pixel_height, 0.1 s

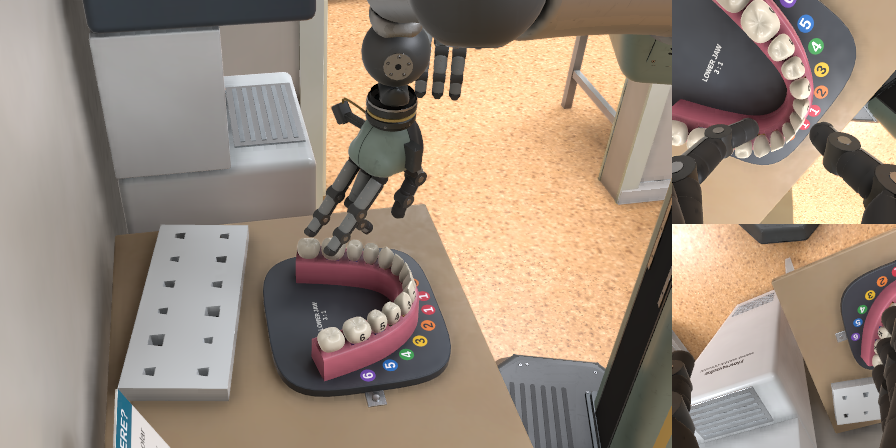R 154 519 1007, 0 100 0, -12 0 -99, 126, tips 0 -75 145, 23 74 147, 0 74 147, -23 74 147. L 71 637 805, -1 100 0, 79 1 61, 36, tips 0 28 145, 23 -97 134, 0 -26 146, -23 -101 130. Camera 790, 1 63 78, 100 -2 0

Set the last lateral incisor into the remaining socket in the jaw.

R438060271 L358196182500500500501t500500500i500496496m500500500r500499499
